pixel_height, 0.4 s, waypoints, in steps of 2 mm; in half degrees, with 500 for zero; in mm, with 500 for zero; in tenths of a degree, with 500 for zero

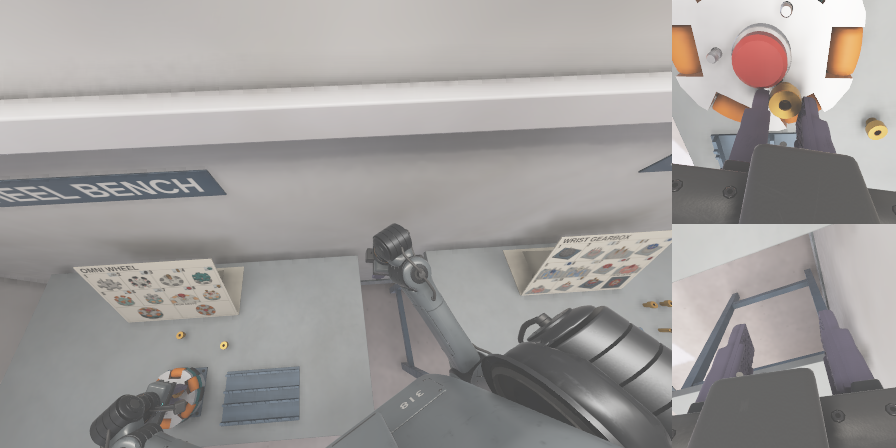R 129 691 175, 0 100 0, 7 0 100, 56. L -486 845 -187, 0 100 0, 16 0 99, 25. Base. Camera 1807, 0 91 42, 100 0 0

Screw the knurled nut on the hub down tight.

R376264558 L177393481500500499515 B500500500
